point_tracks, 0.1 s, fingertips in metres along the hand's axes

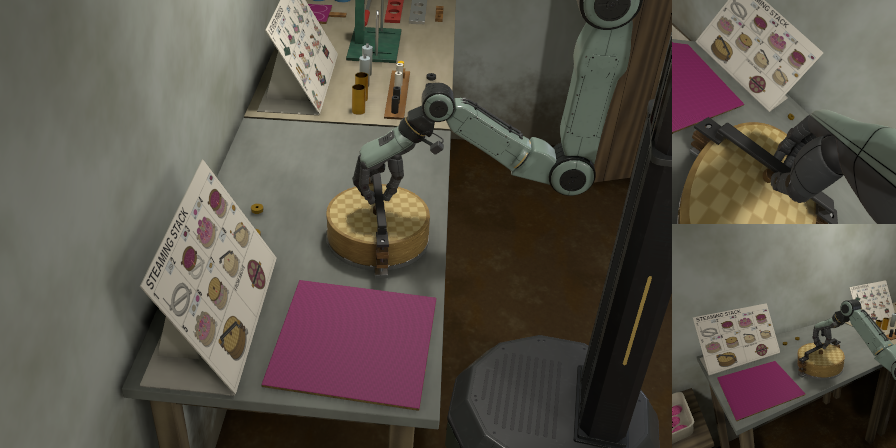R 99 -68 1909, -1 80 60, -100 2 -4, 16, tips 20 37 148, 31 72 150, 8 72 149, -13 52 68. Base. Camera 1214, 0 -80 -60
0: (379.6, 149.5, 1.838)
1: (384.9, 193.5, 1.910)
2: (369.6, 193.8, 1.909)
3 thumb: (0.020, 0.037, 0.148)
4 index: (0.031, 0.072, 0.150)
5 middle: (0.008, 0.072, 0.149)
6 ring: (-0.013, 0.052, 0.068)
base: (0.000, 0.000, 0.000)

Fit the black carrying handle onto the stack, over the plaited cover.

0: (380.1, 149.7, 1.838)
1: (382.2, 193.7, 1.910)
2: (373.3, 193.8, 1.909)
3 thumb: (0.020, 0.047, 0.146)
4 index: (0.030, 0.069, 0.149)
5 middle: (0.008, 0.067, 0.148)
